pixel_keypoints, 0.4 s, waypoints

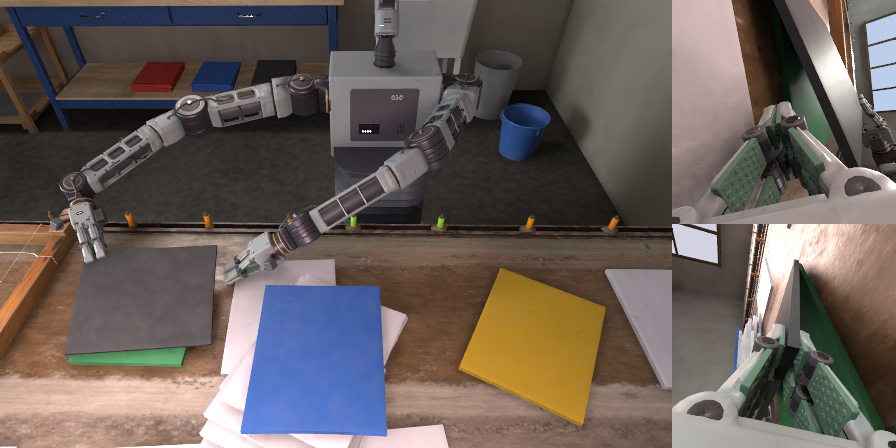R -629 83 1238, 44 79 -42, -3 48 87, 10. L -281 130 1260, -86 50 13, -43 -55 -71, 0. Camera 1000, -1 -72 -69

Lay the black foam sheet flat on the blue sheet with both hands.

R251488498260538501263544495 L432538500391567498398575502
